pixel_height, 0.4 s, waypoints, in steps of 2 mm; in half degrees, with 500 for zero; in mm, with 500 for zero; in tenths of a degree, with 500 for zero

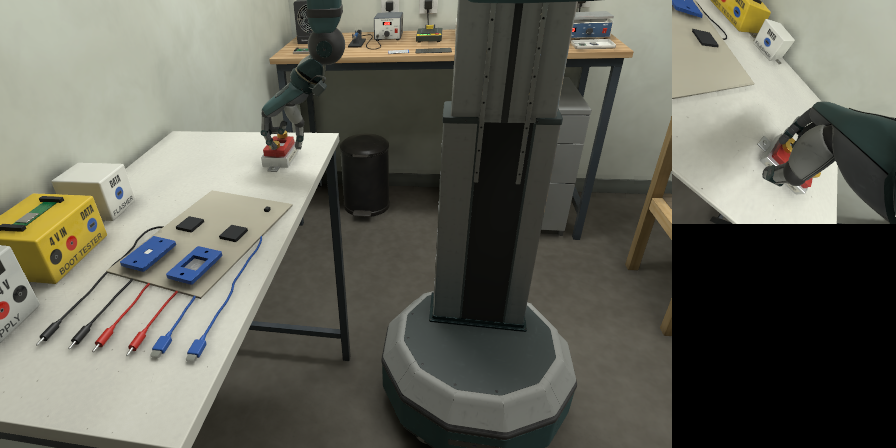R -147 425 1026, 0 100 0, -99 0 11, 27, tips 15 15 125, 16 70 125, 6 44 74. Base. Camera 1334, -4 53 85, 100 7 0

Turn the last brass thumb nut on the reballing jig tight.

R280140455500503500522t500500500i483542491m500500499 B500500501
